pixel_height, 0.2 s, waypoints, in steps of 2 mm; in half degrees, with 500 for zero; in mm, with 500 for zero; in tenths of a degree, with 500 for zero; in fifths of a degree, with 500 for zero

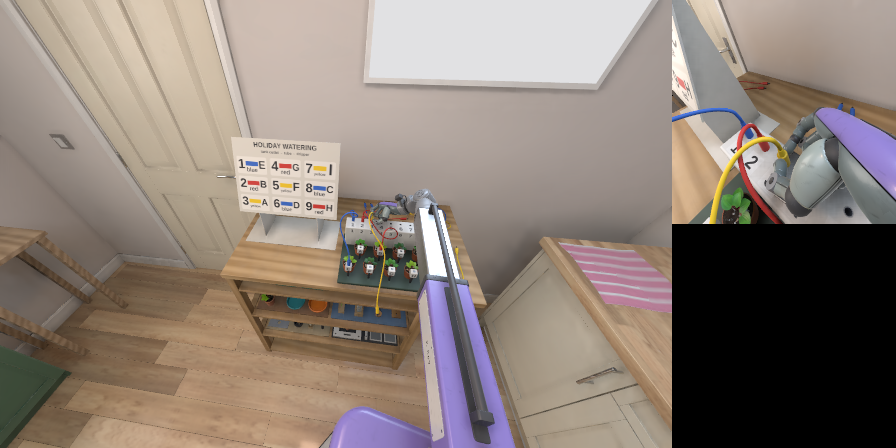R 152 654 723, -65 70 -30, -29 14 95, 0, tips 21 36 105, 19 61 103, 7 32 70, -8 28 63, -18 31 56. Base. Head 18 43. Camera 1686, 0 68 73, 100 0 0

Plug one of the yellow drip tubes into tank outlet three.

R371219521500500500500t501498499i500501500m500500500r500500501l501500501 B500500500
